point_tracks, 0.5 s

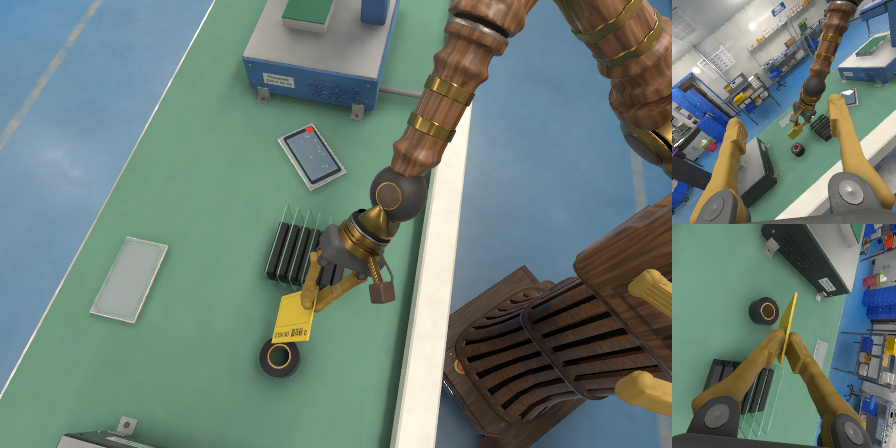R -34 112 589, -54 72 44, -83 -35 -43, 1. L 252 88 322, -83 -47 30, 55 -56 62, 100. Camera 769, 0 -42 -91
0: (357.7, 242.0, 0.537)
1: (318.4, 300.3, 0.594)
2: (306.4, 296.5, 0.585)
10: (822.6, 424.2, 0.285)
11: (649.4, 283.3, 0.359)
12: (640.2, 392.2, 0.284)

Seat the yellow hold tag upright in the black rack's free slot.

0: (350.8, 165.3, 0.539)
1: (334.8, 239.3, 0.597)
2: (322.0, 235.8, 0.596)
10: (823.1, 424.5, 0.285)
11: (649.8, 283.6, 0.359)
12: (640.8, 392.7, 0.284)
